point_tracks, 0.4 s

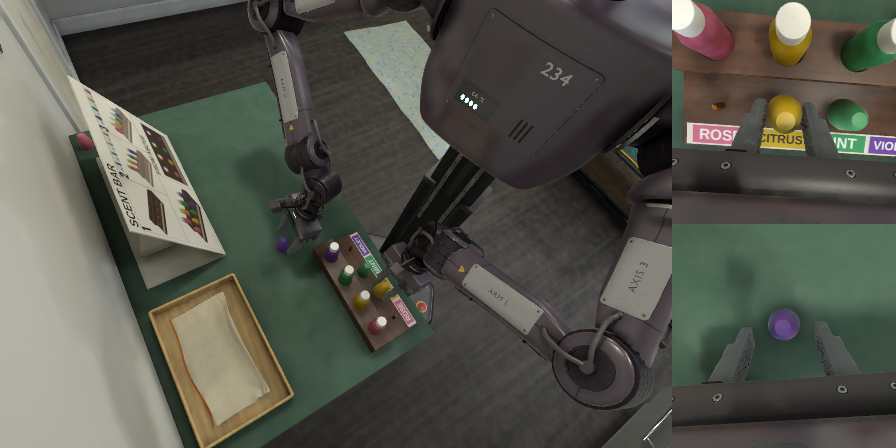R -123 36 954, -45 55 70, -42 -83 38, 57. L 113 156 916, -46 58 67, -50 -79 35, 33. Base. Camera 909, 15 -47 -87
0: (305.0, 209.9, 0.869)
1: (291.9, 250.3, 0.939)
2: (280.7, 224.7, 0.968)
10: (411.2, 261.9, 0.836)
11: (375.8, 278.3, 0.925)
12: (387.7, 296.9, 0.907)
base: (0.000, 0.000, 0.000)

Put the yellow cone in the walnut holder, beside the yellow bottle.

0: (300.3, 216.5, 0.889)
1: (285.5, 250.5, 0.964)
2: (279.0, 235.5, 0.982)
10: (408.3, 266.4, 0.856)
11: (372.0, 279.2, 0.948)
12: (387.4, 303.3, 0.924)
